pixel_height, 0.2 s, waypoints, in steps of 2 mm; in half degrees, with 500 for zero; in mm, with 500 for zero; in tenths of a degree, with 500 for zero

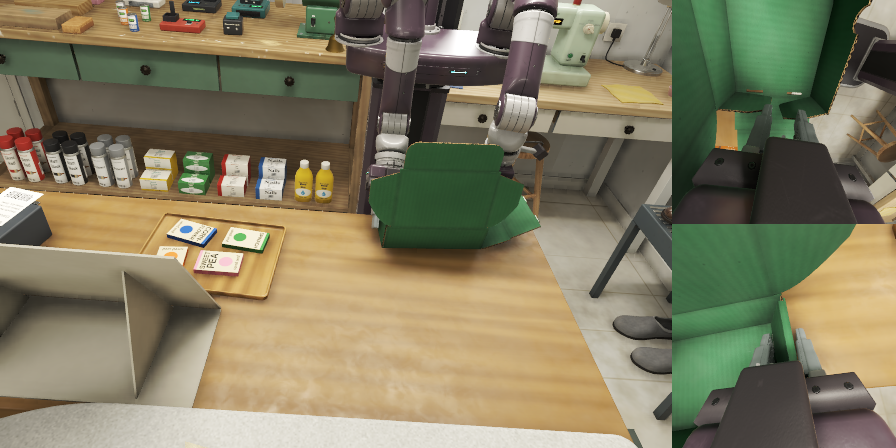R 151 623 792, -4 72 -70, -100 -7 -2, 34. L 359 582 836, 0 99 11, 2 -11 99, 34. Base. Camera 1473, 4 62 78, 100 -7 0

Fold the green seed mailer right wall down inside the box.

R384226422497499500490 L479203443500500500501 B500500500
